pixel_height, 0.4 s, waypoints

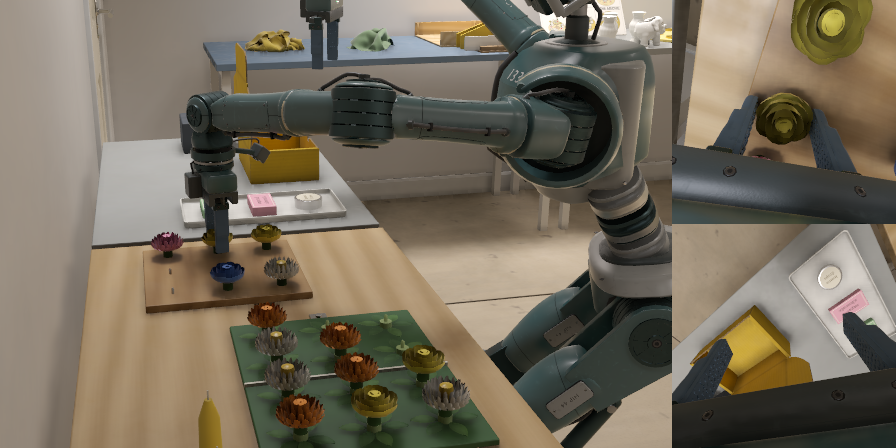R -22 258 1741, 0 100 0, -23 0 -97, 110. L -194 495 1371, 0 100 -1, 36 -1 -93, 51. Base. Camera 529, 0 32 95, 100 0 0

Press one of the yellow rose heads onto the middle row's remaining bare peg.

R324057271 L216228053500500499496 B500500500
